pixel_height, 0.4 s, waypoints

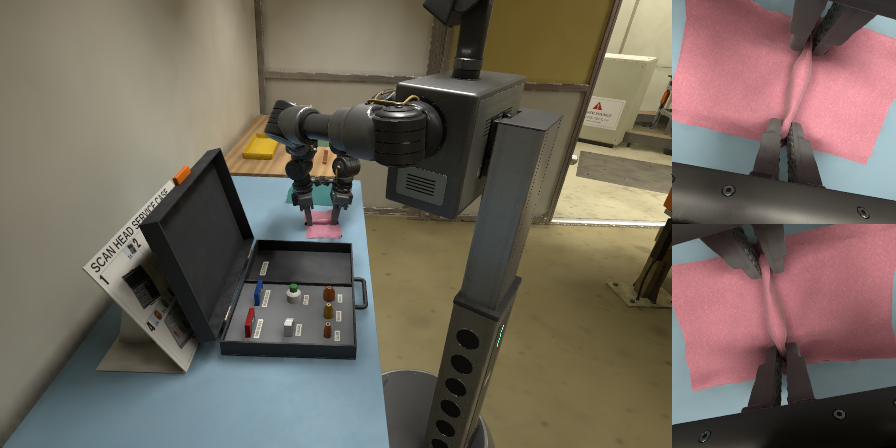R 15 681 1289, -17 98 -3, -13 0 99, 7. L -71 681 1280, 17 99 3, 14 0 -99, 9. Base. Camera 697, 2 47 88, 100 -3 0

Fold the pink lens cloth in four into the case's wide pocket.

R333220016500500499499 L308220016500500500497 B500500500
